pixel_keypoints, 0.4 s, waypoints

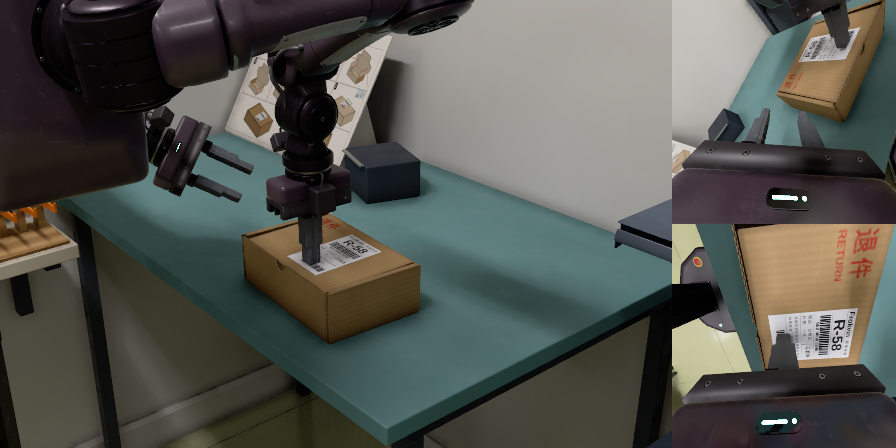R -35 43 1275, 2 92 40, 83 -24 50, 0. L -150 -66 1398, 90 41 17, -32 87 -37, 40. Base. Camera 635, -2 -92 -40

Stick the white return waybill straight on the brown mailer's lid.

R474389479459517477495500492 L333387501397460501411411501 B500500500
